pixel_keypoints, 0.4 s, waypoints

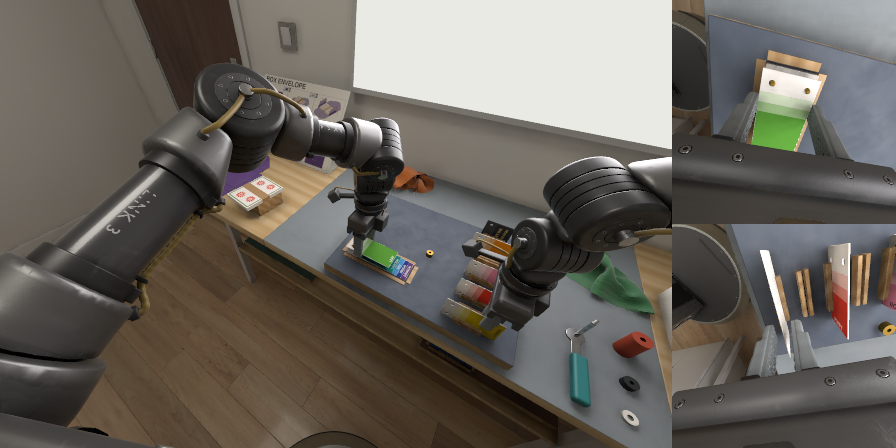R 292 179 488, 0 72 69, 56 -57 60, 18. L 74 50 661, 0 72 69, 56 -57 60, 57. Base. Camera 1351, 0 -72 -69

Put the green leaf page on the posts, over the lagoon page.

R675596537644658532648635530 L532480516533520510521545518 B500500500
